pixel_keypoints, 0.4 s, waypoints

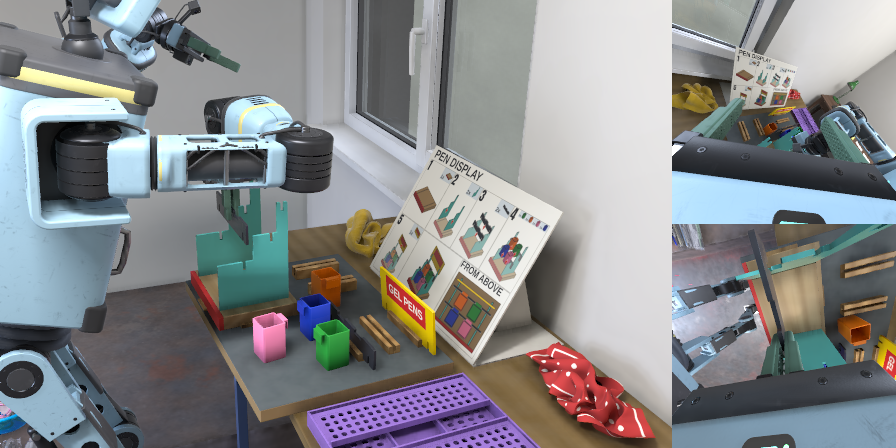R -218 -23 1568, -1 92 38, 91 -15 38, 4. L -249 -367 1682, 87 44 -22, -23 -4 -97, 110. Base. Camera 804, 1 -93 -38

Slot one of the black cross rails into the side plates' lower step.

R393426509391507510400505508 L345224500377243500399265500
